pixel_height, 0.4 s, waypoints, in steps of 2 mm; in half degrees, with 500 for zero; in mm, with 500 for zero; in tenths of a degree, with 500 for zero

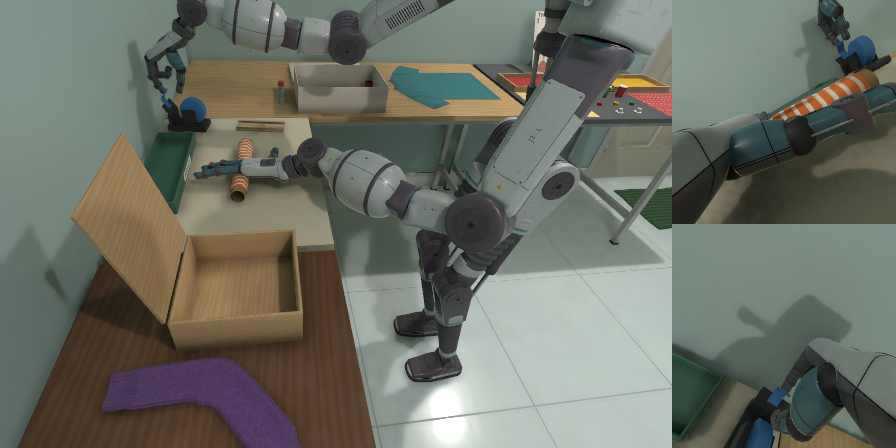R -495 471 1196, 3 100 1, -100 3 -3, 16, tips 21 33 153, 23 83 155, 8 55 93. L -229 650 889, -47 88 2, 88 46 10, 119, tips 155 -9 50, 37 -177 119, 6 -190 125. Base. Camera 1384, 4 64 77, 100 -6 0

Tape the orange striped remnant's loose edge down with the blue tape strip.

R168088454499502511501t500500500i500500500m499500500 L242194366500500500500t500500500i501500500m500500500
